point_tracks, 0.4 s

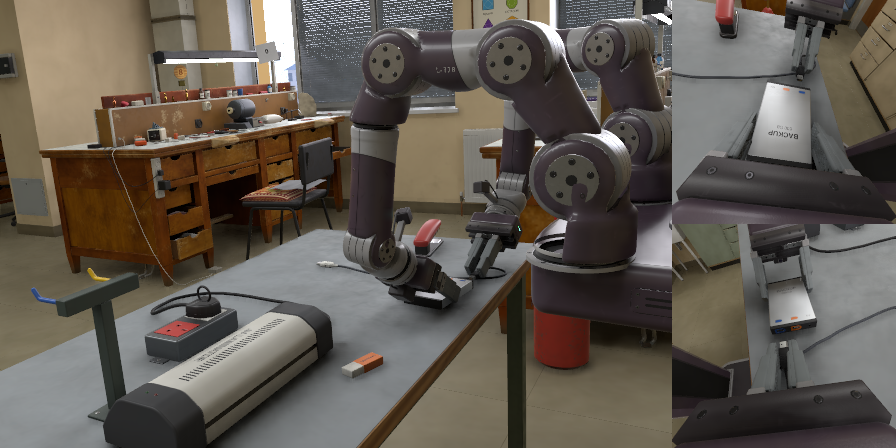R 270 83 1222, -47 73 -49, -78 -9 62, 15. L 172 117 1133, 54 38 75, 79 8 -61, 75. Base. Camera 1220, -7 -97 -22
0: (497.1, 220.8, 1.281)
1: (483.9, 267.6, 1.212)
2: (467.2, 265.2, 1.233)
10: (400.0, 266.5, 1.043)
11: (455.4, 292.5, 1.104)
12: (408.7, 284.7, 1.162)
base: (0.000, 0.000, 0.000)

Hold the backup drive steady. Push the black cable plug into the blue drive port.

0: (496.3, 221.9, 1.278)
1: (479.3, 268.2, 1.212)
2: (469.7, 266.8, 1.225)
10: (399.7, 267.0, 1.043)
11: (452.4, 292.4, 1.107)
12: (410.8, 285.5, 1.159)
